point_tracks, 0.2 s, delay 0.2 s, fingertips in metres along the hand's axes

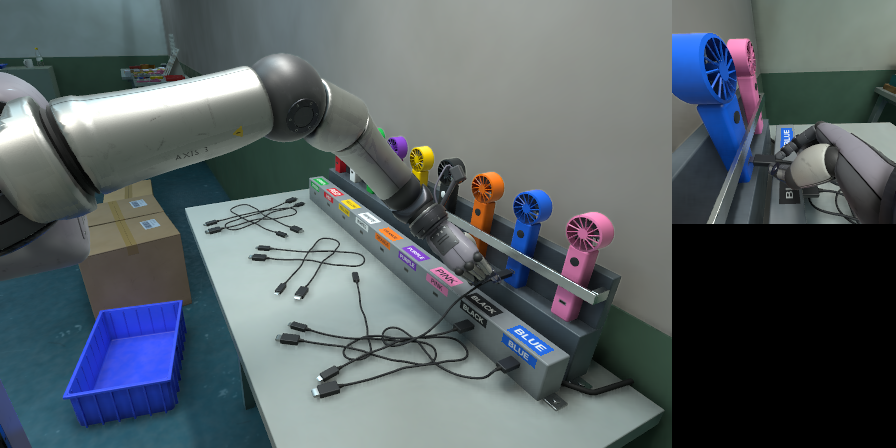R 248 80 652, 74 57 37, 7 48 -88, 0, tips 13 33 104, 13 50 105, 6 38 53, -8 37 47. Base. Camera 1269, 1 -90 -43
0: (442.8, 231.1, 0.609)
1: (488.9, 269.8, 0.661)
2: (493.9, 277.1, 0.644)
3 thumb: (0.013, 0.033, 0.104)
4 index: (0.013, 0.050, 0.105)
5 middle: (0.006, 0.038, 0.053)
6 ring: (-0.008, 0.037, 0.047)
base: (0.000, 0.000, 0.000)

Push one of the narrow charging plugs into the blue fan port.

0: (444.0, 229.6, 0.607)
1: (490.0, 268.3, 0.660)
2: (495.1, 275.7, 0.642)
3 thumb: (0.014, 0.043, 0.100)
4 index: (0.015, 0.037, 0.100)
5 middle: (0.006, 0.038, 0.052)
